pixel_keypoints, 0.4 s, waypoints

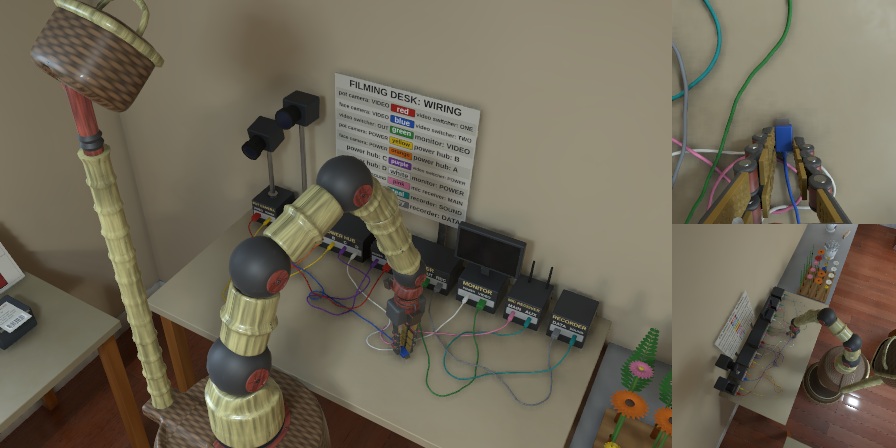R 177 325 1800, 0 76 64, -85 33 -40, 19. Base. Camera 2271, -1 -78 -63

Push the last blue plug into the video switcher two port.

R568598482567642481562648484 B500500500
